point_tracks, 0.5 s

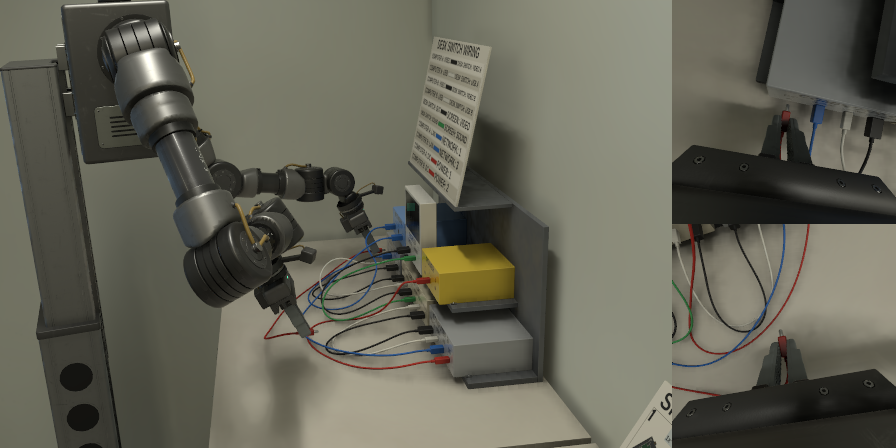R -63 200 1406, 46 83 30, 11 29 -95, 10. L 102 63 1958, 46 83 31, 11 29 -95, 10. Base. Camera 1486, -5 -95 -29
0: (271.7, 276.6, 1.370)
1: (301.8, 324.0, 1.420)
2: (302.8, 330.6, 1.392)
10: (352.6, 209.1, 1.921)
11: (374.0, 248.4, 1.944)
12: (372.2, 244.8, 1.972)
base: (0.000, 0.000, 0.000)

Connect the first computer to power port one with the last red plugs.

0: (271.7, 276.5, 1.370)
1: (302.0, 325.0, 1.416)
2: (302.7, 329.4, 1.397)
10: (354.5, 209.4, 1.922)
11: (375.5, 248.1, 1.950)
12: (374.3, 245.7, 1.969)
